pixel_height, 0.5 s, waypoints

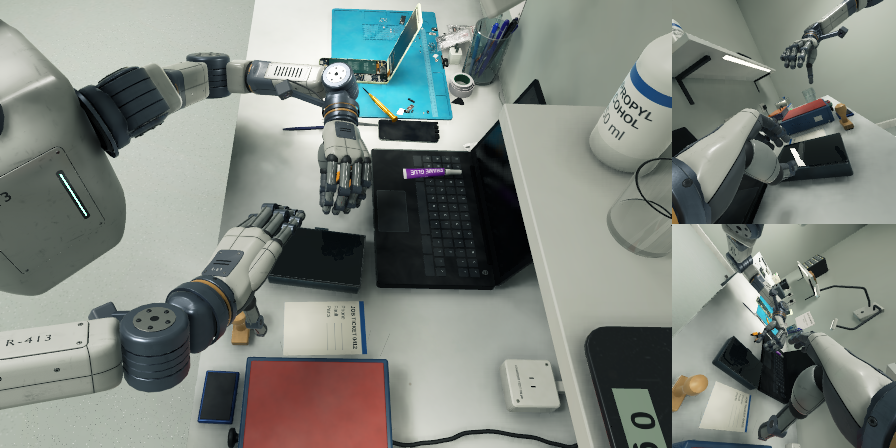R -59 586 318, 43 86 26, 12 -34 93, 96, tips 15 -25 115, 21 118 116, 4 119 118, -13 119 114, -28 116 93. L 12 694 511, -14 73 -67, -21 64 74, 30, tips 15 -24 125, 21 -70 126, 4 -70 125, -13 -70 122, -27 -73 109. Camera 775, 3 83 56, 100 -4 0

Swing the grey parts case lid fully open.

R281254180467477494500t500499500i500500500m500500500r500500500 L327207061479502510501t500500500i500500500m500500500r500500500l500500500
